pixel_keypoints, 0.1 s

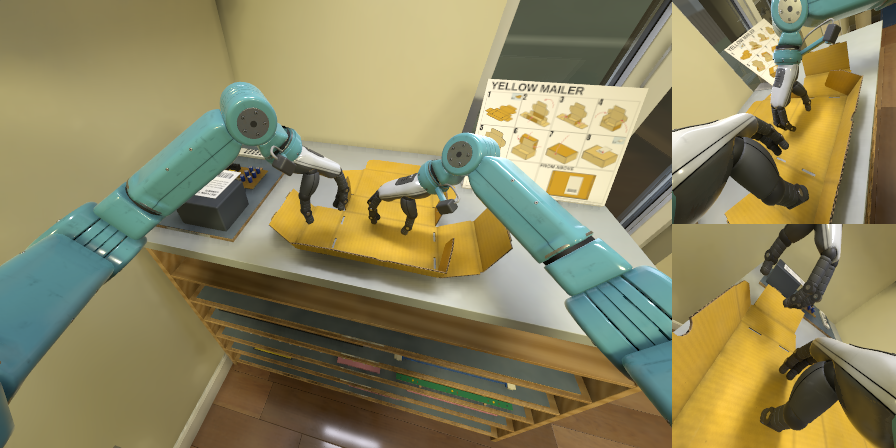R 123 -1 581, -1 73 68, -84 -38 40, 56, tips 15 11 124, 21 83 126, 4 83 125. L -22 -28 505, 5 82 57, -77 40 -50, 58, tips 15 -10 125, 21 -83 125, 4 -83 125. Base. Head 14 43. Camera 1315, 0 -73 -68

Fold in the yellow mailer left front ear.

R559447532571523519531497536t500485500i500515500m500515500 L470398492465498483490476487t500496500i500505500m500505500 B500500500
